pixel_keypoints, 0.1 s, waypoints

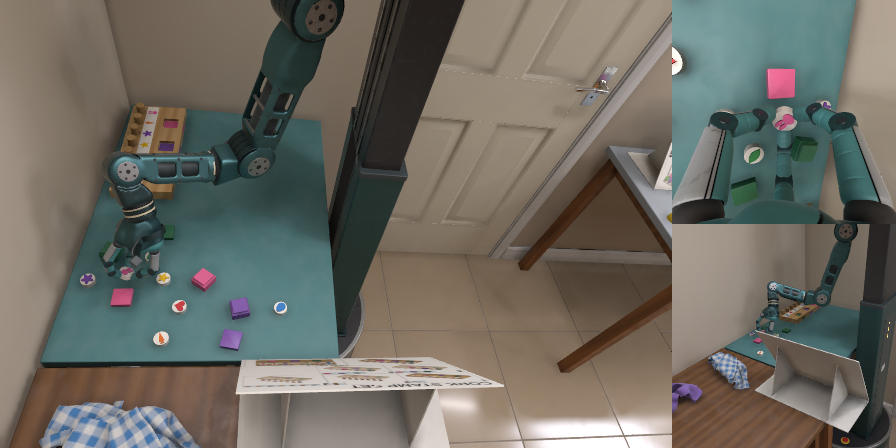R -456 102 955, -47 73 50, -85 -52 -3, 22, tips 0 -19 151, 18 10 151, -16 9 152. Base. Camera 919, 16 -62 -77

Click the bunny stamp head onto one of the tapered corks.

R321465566300520552288512540t500526485i469481477m531481476 B500500500
